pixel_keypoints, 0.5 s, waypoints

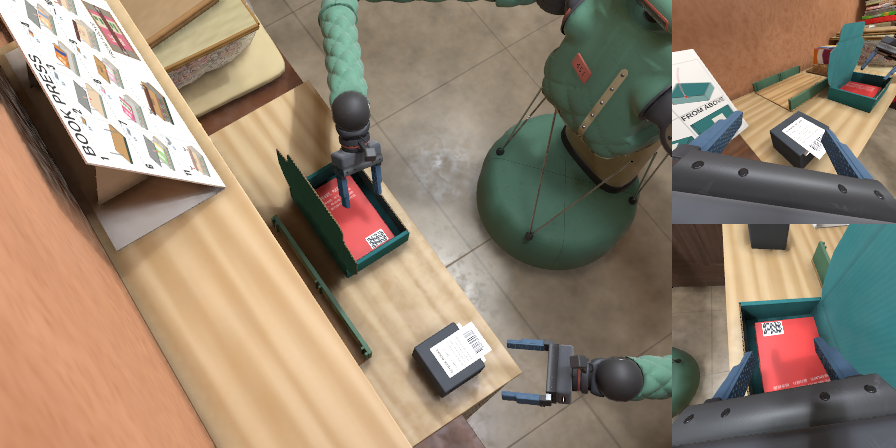R 60 -66 1805, 13 88 46, -81 36 -46, 81. L 356 296 1582, -95 -3 31, 23 -75 62, 110. Base. Camera 1776, -2 -36 -93

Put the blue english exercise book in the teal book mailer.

R499326470516400463480405473 L733722500675675500669757500 B500500500
